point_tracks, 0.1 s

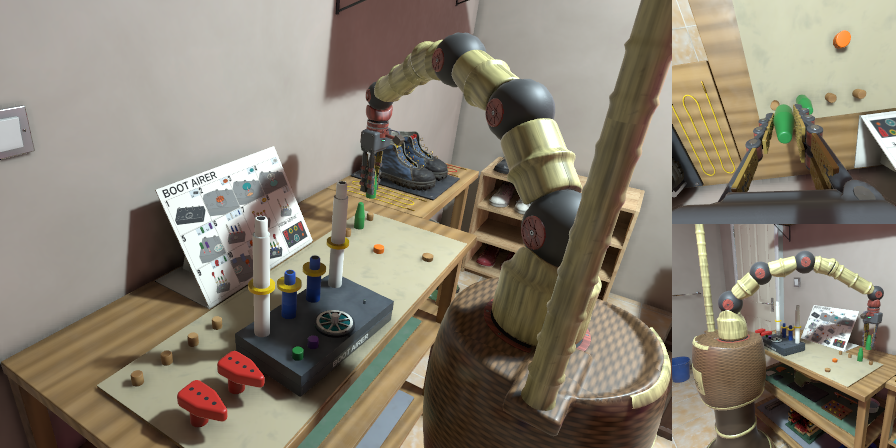R 110 -121 1577, -6 89 44, -62 31 -72, 30. Camera 741, 6 -89 -45
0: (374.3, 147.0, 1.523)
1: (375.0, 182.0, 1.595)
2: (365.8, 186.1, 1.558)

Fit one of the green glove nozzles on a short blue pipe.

0: (369.1, 139.2, 1.472)
1: (369.0, 176.4, 1.538)
2: (361.8, 179.5, 1.511)
